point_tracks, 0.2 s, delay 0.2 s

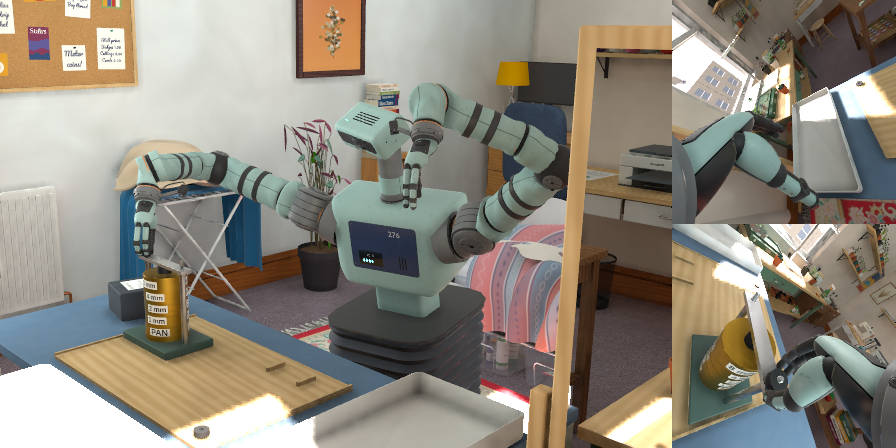R -446 59 1912, -1 97 24, -11 24 -96, 32, tips 13 17 104, 18 61 105, 3 62 105. L 151 -50 1569, 0 97 24, 28 -23 93, 81, tips 13 10 103, 18 -89 104, 3 -90 105. Base. Camera 1557, 1 -97 -24
0: (143.9, 198.5, 1.883)
1: (150.2, 245.2, 1.937)
2: (142.7, 251.1, 1.887)
3: (0.013, 0.017, 0.104)
4: (0.018, 0.061, 0.105)
5: (0.003, 0.062, 0.105)
10: (414.2, 135.4, 1.541)
11: (417.6, 192.1, 1.616)
12: (407.7, 202.4, 1.522)
13: (0.013, 0.010, 0.103)
14: (0.018, -0.089, 0.104)
15: (0.003, -0.090, 0.105)
base: (0.000, 0.000, 0.000)

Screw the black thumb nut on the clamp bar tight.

0: (143.8, 198.5, 1.883)
1: (148.4, 246.6, 1.925)
2: (144.5, 249.7, 1.899)
3: (0.014, 0.037, 0.099)
4: (0.017, 0.046, 0.102)
5: (0.003, 0.054, 0.103)
10: (414.2, 135.4, 1.541)
11: (417.5, 192.1, 1.616)
12: (407.6, 202.4, 1.522)
